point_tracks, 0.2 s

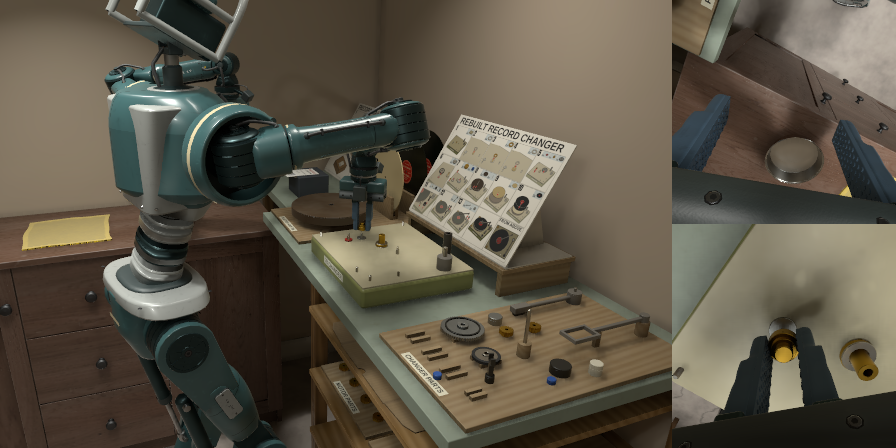R 67 3 1413, -1 94 35, 97 10 -24, 20. L -299 -235 1577, -1 94 35, -80 20 -56, 80. Base. Camera 583, 1 -94 -35
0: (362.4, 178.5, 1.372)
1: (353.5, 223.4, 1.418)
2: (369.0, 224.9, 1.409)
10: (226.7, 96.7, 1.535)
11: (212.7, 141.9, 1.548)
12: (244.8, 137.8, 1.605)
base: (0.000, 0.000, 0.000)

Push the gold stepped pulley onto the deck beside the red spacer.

0: (362.0, 180.8, 1.374)
1: (356.9, 225.9, 1.418)
2: (364.8, 226.7, 1.413)
10: (226.6, 96.7, 1.535)
11: (212.6, 141.9, 1.548)
12: (244.8, 137.9, 1.605)
